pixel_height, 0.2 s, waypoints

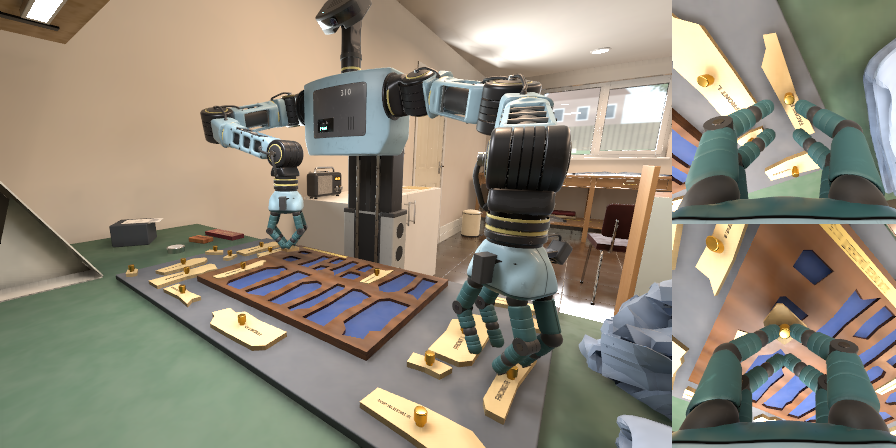R -125 203 754, -1 100 0, 100 1 -3, 7, tips 18 -11 130, 19 13 131, -19 5 129, -19 -6 128. L 194 219 325, -1 100 1, 36 2 -93, 21, tips 19 19 131, 19 -18 131, -19 -18 131, -19 18 131. Base. Camera 281, 0 20 98, 100 0 0

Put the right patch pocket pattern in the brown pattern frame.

R289249059500495500493t500510496i500485493m500491495r500509496 L502355056499499499501t500501500i500500500m500500500r500500500 B500500500
